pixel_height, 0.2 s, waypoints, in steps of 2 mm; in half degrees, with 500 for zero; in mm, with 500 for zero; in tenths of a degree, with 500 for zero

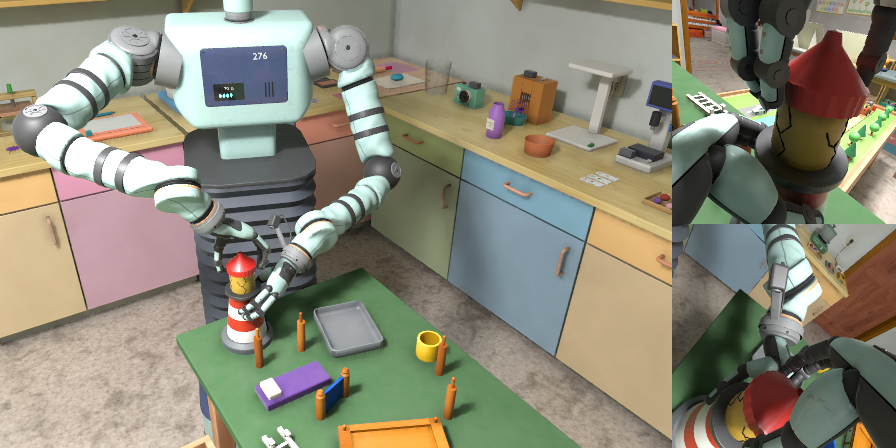R -174 594 886, -2 100 0, 95 1 31, 62, tips 13 2 104, 18 77 105, 3 76 105. L -171 680 885, -81 57 -11, -13 0 99, 55, tips 13 -5 104, 18 -71 105, 4 -74 105. Base. Camera 1512, 0 49 87, 100 -1 0

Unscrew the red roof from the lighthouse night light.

R240263459499550499499t500501500i500500500m500500500 L244301415500500500485t499478498i499512499m500509499 B500500500
